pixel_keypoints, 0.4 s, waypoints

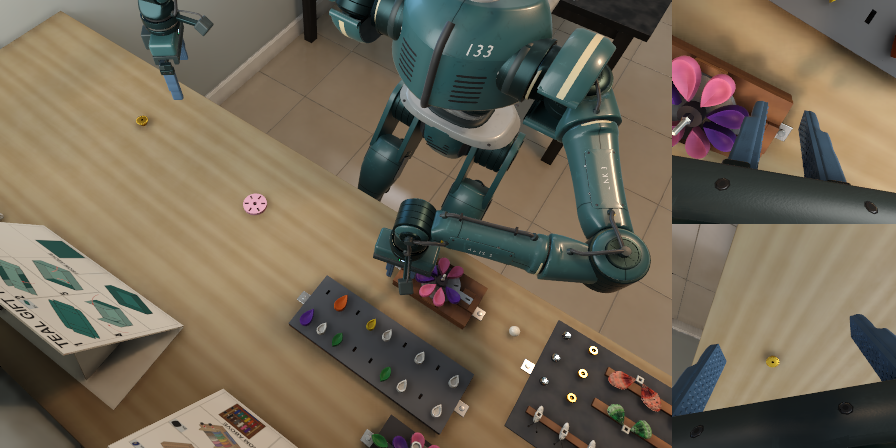R -335 -322 1040, -2 50 86, 7 86 -50, 110. L 128 99 973, 0 49 87, -93 -31 18, 29. Base. Camera 962, 1 -50 -87

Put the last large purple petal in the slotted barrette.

R328204500 L493579463483607468504626464 B500500500
